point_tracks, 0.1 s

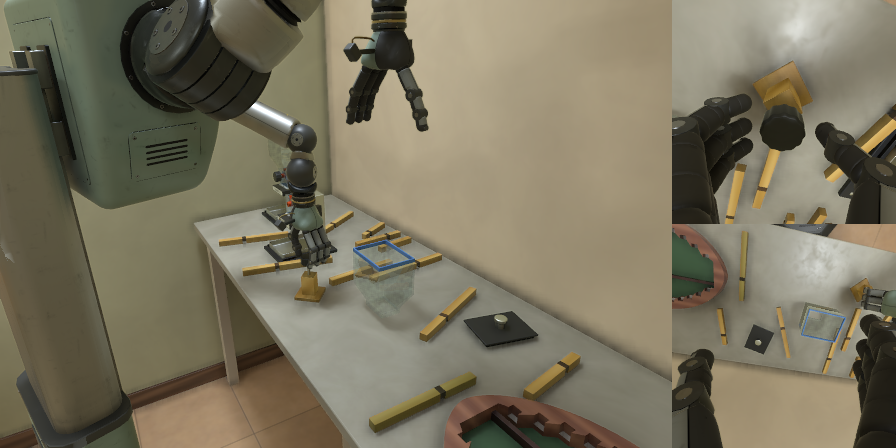R 95 -193 840, 3 93 37, -69 -25 68, 126, tips 0 -75 145, 23 74 147, 0 74 147, -23 74 147. L -77 86 1239, 4 93 37, -68 -25 69, 57, tips 0 38 145, 23 -37 147, 0 -37 146, -23 -36 147. Base. Camera 1441, -4 -93 -38
0: (387.8, 46.2, 0.795)
1: (420.1, 120.8, 0.790)
2: (358.0, 113.4, 0.889)
3: (0.000, -0.075, 0.145)
4: (0.023, 0.074, 0.147)
5: (0.000, 0.074, 0.147)
6: (-0.023, 0.074, 0.147)
10: (303.2, 213.2, 1.195)
11: (297.2, 250.8, 1.266)
12: (315.5, 259.4, 1.213)
13: (0.000, 0.038, 0.145)
14: (0.023, -0.037, 0.147)
15: (0.000, -0.037, 0.146)
16: (-0.023, -0.036, 0.147)
base: (0.000, 0.000, 0.000)

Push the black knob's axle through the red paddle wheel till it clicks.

0: (387.7, 46.2, 0.795)
1: (420.1, 120.8, 0.790)
2: (358.0, 113.4, 0.889)
10: (303.1, 213.2, 1.195)
11: (298.0, 251.3, 1.264)
12: (314.5, 259.0, 1.215)
13: (0.000, 0.033, 0.145)
14: (0.023, -0.031, 0.147)
15: (0.000, -0.032, 0.146)
16: (-0.023, -0.031, 0.147)
